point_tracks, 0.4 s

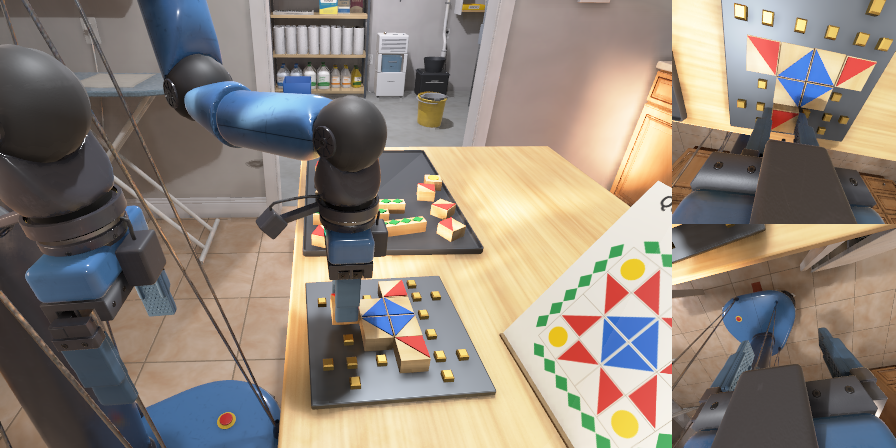R -185 112 385, 9 85 52, 2 52 -85, 94. L 12 100 530, -1 86 52, 9 52 -85, 34. Base. Camera 406, 1 -85 -52
0: (87.6, 235.9, 0.323)
1: (160.3, 300.4, 0.434)
2: (112.2, 394.8, 0.336)
10: (346.3, 220.5, 0.468)
11: (346.2, 314.3, 0.507)
12: (341.7, 286.3, 0.553)
base: (0.000, 0.000, 0.000)

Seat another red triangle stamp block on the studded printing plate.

0: (87.7, 235.7, 0.322)
1: (160.4, 300.3, 0.434)
2: (112.3, 394.6, 0.336)
10: (346.9, 229.3, 0.474)
11: (347.2, 324.0, 0.509)
12: (341.9, 290.4, 0.564)
